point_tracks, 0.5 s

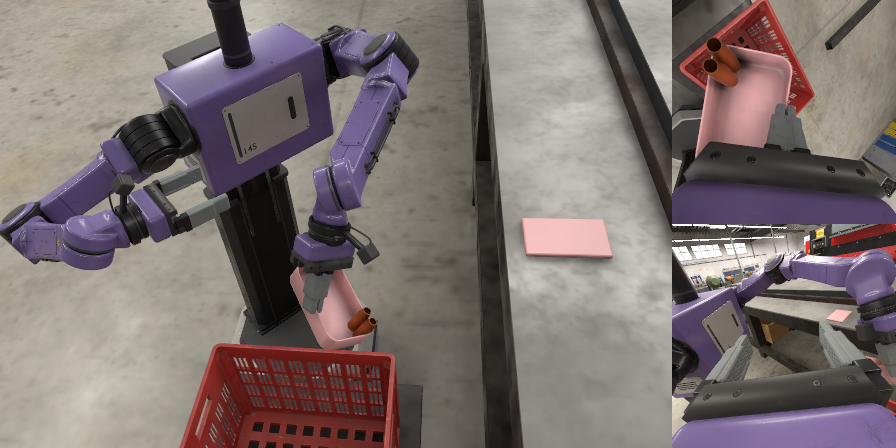R -221 -61 997, 81 -43 41, 59 51 -63, 94. L -39 135 982, -20 92 33, -78 5 -62, 2. Camera 911, -11 -71 -70
0: (141.1, 217.4, 0.948)
1: (192.3, 172.7, 1.032)
2: (222.1, 203.8, 0.961)
10: (325.6, 238.0, 0.943)
11: (306.6, 303.5, 0.975)
12: (317.1, 301.8, 0.989)

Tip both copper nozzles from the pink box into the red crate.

0: (141.3, 217.3, 0.948)
1: (192.4, 172.5, 1.032)
2: (222.3, 203.7, 0.961)
10: (312.6, 250.0, 0.966)
11: (277.5, 311.0, 0.978)
12: (284.4, 310.6, 0.995)
